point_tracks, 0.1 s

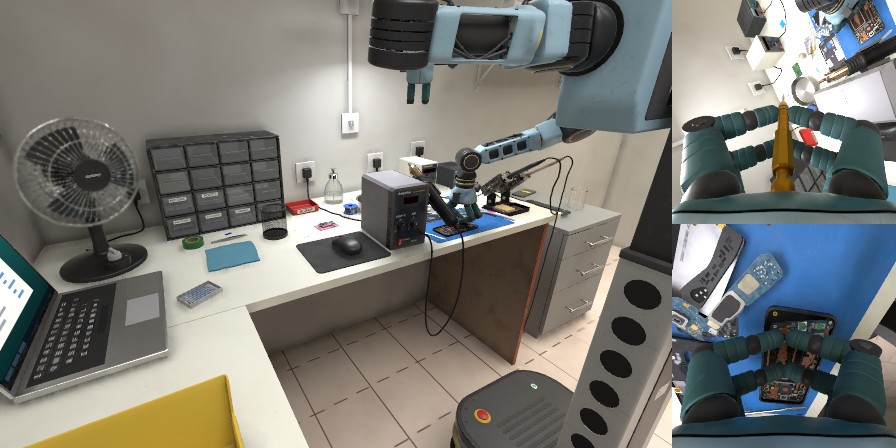R 420 1 1159, 2 92 38, 62 29 -73, 0, tips 19 -8 108, 19 9 109, -19 6 107, -19 -5 107. L 223 -349 938, 14 40 91, -12 92 -38, 4, tips 19 10 109, 19 -11 109, -19 -5 108, -19 6 107. Base. Camera 1214, -2 -92 -39
0: (463.1, 189.3, 1.113)
1: (456.1, 222.4, 1.167)
2: (461.5, 224.2, 1.152)
3: (0.019, -0.008, 0.108)
4: (0.019, 0.009, 0.109)
5: (-0.019, 0.006, 0.107)
6: (-0.019, -0.005, 0.107)
10: (419.8, 59.3, 0.829)
11: (416.0, 99.1, 0.934)
12: (416.3, 92.3, 0.943)
13: (0.019, 0.010, 0.109)
14: (0.019, -0.011, 0.109)
15: (-0.019, -0.005, 0.108)
16: (-0.019, 0.006, 0.107)
base: (0.000, 0.000, 0.000)

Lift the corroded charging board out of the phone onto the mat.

0: (463.1, 188.4, 1.113)
1: (456.2, 221.6, 1.166)
2: (461.4, 223.3, 1.152)
3: (0.019, -0.002, 0.105)
4: (0.019, 0.000, 0.102)
5: (-0.019, 0.000, 0.103)
6: (-0.019, 0.000, 0.103)
10: (419.9, 59.3, 0.829)
11: (416.1, 98.5, 0.934)
12: (416.3, 92.9, 0.942)
13: (0.019, 0.004, 0.105)
14: (0.019, -0.003, 0.104)
15: (-0.019, 0.000, 0.104)
16: (-0.019, 0.000, 0.104)
